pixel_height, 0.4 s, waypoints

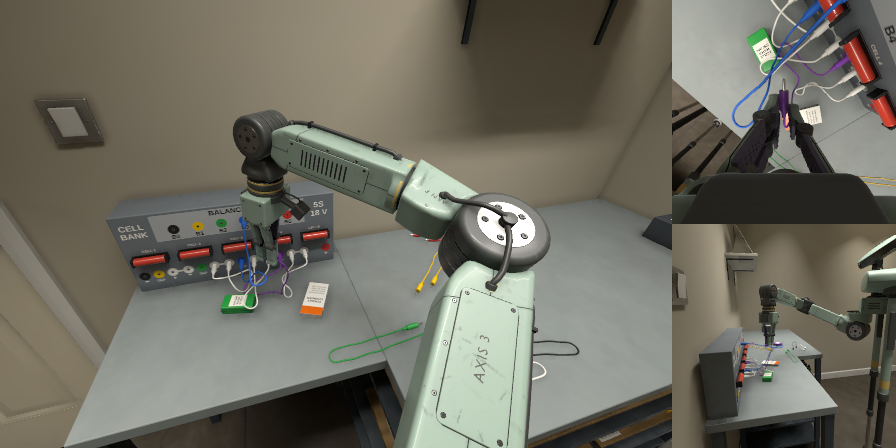R -138 360 467, -8 100 3, 41 1 91, 10. Base. Camera 518, 0 53 85, 100 0 0

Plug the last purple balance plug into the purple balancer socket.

R266232187501583500490 B500500500
